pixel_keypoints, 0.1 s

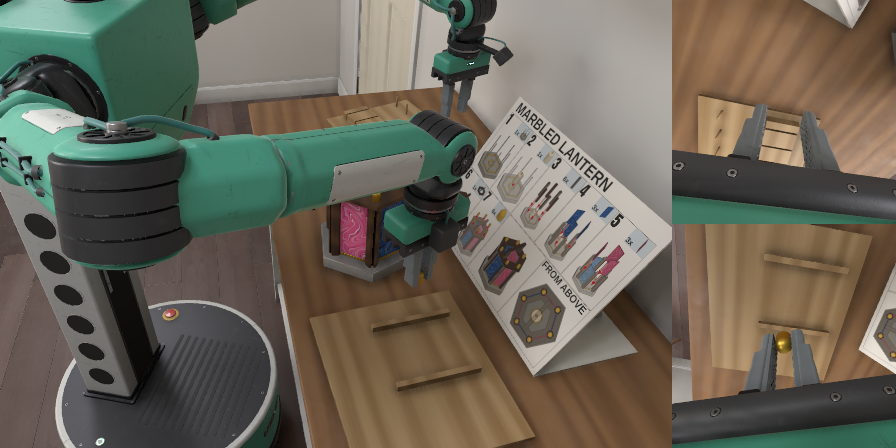R 118 70 799, -1 78 63, 83 -35 45, 15. L 248 -243 1178, -2 78 63, -86 31 -41, 33. Base. Camera 740, 1 -78 -63

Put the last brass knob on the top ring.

R590419536575525537585518529 L625244500 B500500500
